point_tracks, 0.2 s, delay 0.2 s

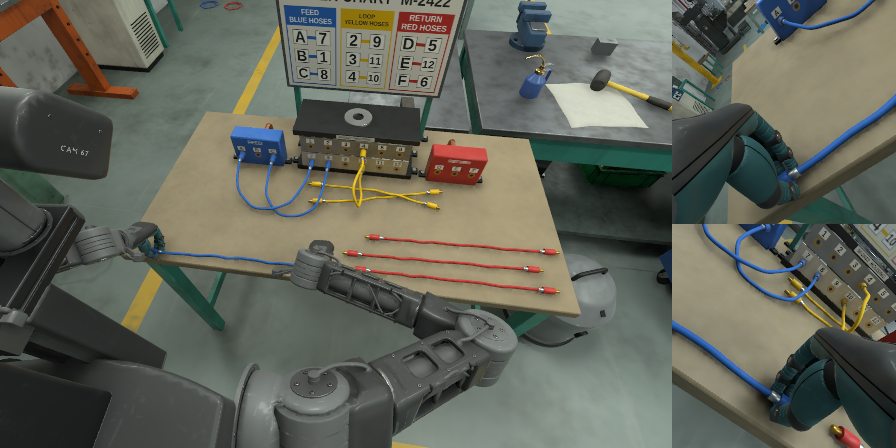R -45 121 915, 7 57 82, 11 -82 56, 11, tips 14 29 125, 23 55 125, 7 57 125, -10 40 63. L -525 74 951, -7 56 83, -13 82 -56, 13, tips 14 -27 125, 24 -54 125, 7 -56 125, -10 -41 65. Base. Camera 1652, 0 -58 -82
0: (313.7, 243.9, 0.817)
1: (318.3, 270.9, 0.907)
2: (319.9, 261.0, 0.924)
3: (0.014, 0.029, 0.125)
4: (0.023, 0.055, 0.125)
5: (0.007, 0.057, 0.125)
6: (-0.010, 0.040, 0.063)
10: (138.2, 225.7, 0.852)
11: (153.6, 253.1, 0.942)
12: (158.5, 243.6, 0.960)
13: (0.014, -0.027, 0.125)
14: (0.024, -0.054, 0.125)
15: (0.007, -0.056, 0.125)
16: (-0.010, -0.041, 0.065)
base: (0.000, 0.000, 0.000)

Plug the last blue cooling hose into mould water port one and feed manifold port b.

0: (311.9, 236.1, 0.790)
1: (317.2, 262.5, 0.884)
2: (318.2, 256.1, 0.895)
3: (0.017, 0.049, 0.119)
4: (0.022, 0.048, 0.122)
5: (0.006, 0.049, 0.122)
6: (-0.010, 0.041, 0.059)
10: (132.8, 217.8, 0.826)
11: (150.3, 244.6, 0.920)
12: (153.4, 238.6, 0.931)
13: (0.016, -0.048, 0.120)
14: (0.023, -0.048, 0.123)
15: (0.006, -0.048, 0.122)
16: (-0.010, -0.041, 0.061)
